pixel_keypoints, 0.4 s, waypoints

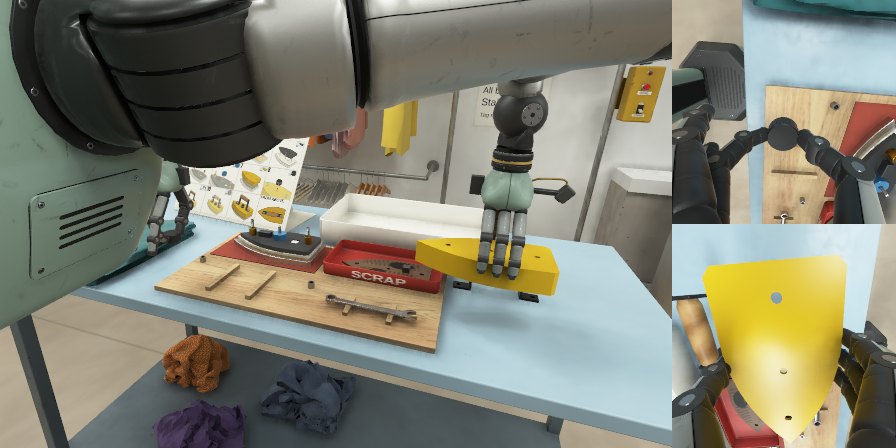R 278 49 681, -2 94 34, -33 31 -89, 107, tips 0 -64 145, 23 61 147, 0 61 147, -23 57 147. L -325 15 778, -1 94 35, 31 -33 89, 26, tips 0 22 144, 23 -78 145, 0 -22 146, -23 -80 145. Base. Camera 417, 3 -94 -35

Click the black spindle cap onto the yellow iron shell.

R585420602583499582574528614t500537500i500477502m500480502r500478501 L328421499342506491331514508t500471486i500500500m500544474r500500500 B500500500
